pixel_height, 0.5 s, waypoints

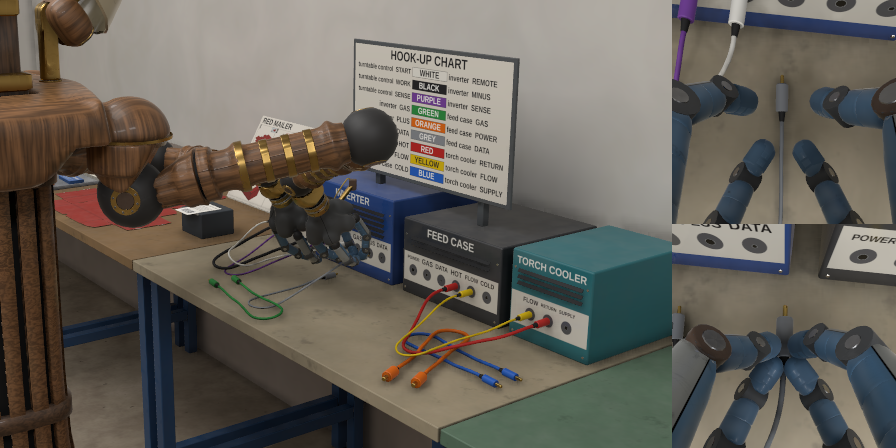R 48 719 2329, 46 78 43, 8 45 -89, 8, tips 0 -17 179, 18 0 179, 4 10 172, -10 -5 173. L -45 735 2432, 42 82 39, 91 -41 -12, 47, tips 0 42 179, 42 0 179, 0 -25 179, -25 0 179. Base. Camera 821, 0 26 96, 100 -1 0

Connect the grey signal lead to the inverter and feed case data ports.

R353256102500500500493t500505498i494499497m494491494r511504492 L324268030500501500501t500500500i500500500m500500500r500500500 B500500500
